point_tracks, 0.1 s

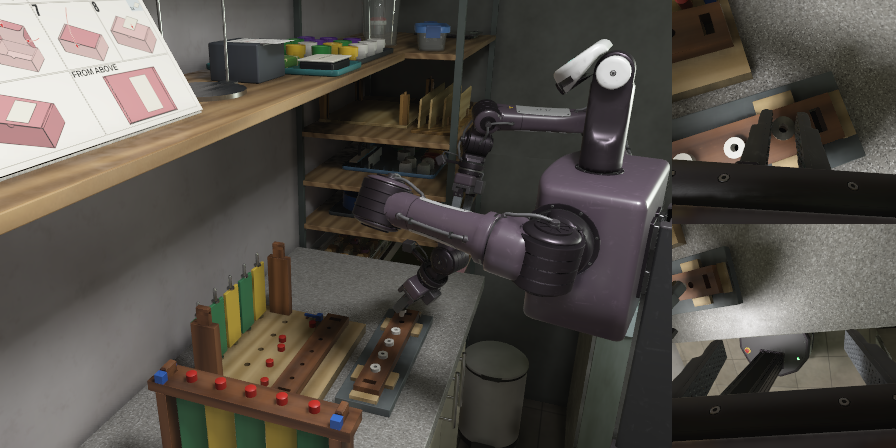R 330 -14 1650, -20 97 15, 43 -5 90, 110. L 161 199 1503, -43 59 68, 69 -26 67, 21. Base. Camera 828, 0 -93 -37
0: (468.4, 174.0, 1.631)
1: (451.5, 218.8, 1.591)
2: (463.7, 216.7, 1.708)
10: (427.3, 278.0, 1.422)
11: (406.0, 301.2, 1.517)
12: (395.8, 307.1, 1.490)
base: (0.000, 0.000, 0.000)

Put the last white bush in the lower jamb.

0: (468.3, 174.1, 1.631)
1: (451.4, 218.9, 1.591)
2: (463.6, 216.8, 1.708)
10: (427.1, 281.1, 1.424)
11: (403.5, 305.5, 1.513)
12: (398.5, 308.5, 1.499)
